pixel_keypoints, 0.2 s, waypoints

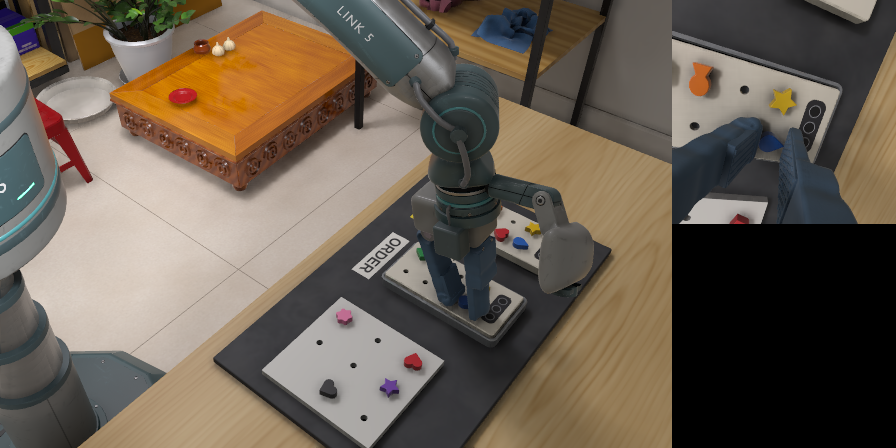R 162 93 814, 17 81 56, 75 26 -60, 21. Camera 660, 0 -73 -68

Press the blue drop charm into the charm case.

R630492501621608502654627498
